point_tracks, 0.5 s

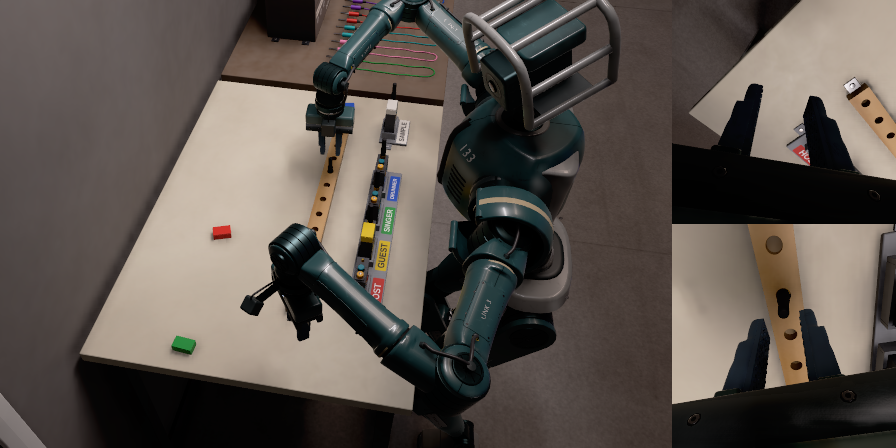R -14 -185 1552, 0 66 75, 99 9 -8, 26. L -67 175 1099, -2 66 75, -42 -69 59, 35. Base. Camera 1995, 1 -66 -75
0: (329.2, 109.6, 1.462)
1: (320.1, 147.5, 1.554)
2: (338.8, 149.1, 1.550)
10: (295.0, 282.5, 1.009)
11: (291.0, 310.7, 1.116)
12: (303.1, 335.4, 1.083)
base: (0.000, 0.000, 0.000)

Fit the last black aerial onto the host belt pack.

0: (329.2, 120.8, 1.488)
1: (320.2, 157.4, 1.579)
2: (338.5, 159.0, 1.576)
10: (295.0, 282.6, 1.010)
11: (291.0, 310.8, 1.116)
12: (303.1, 335.4, 1.083)
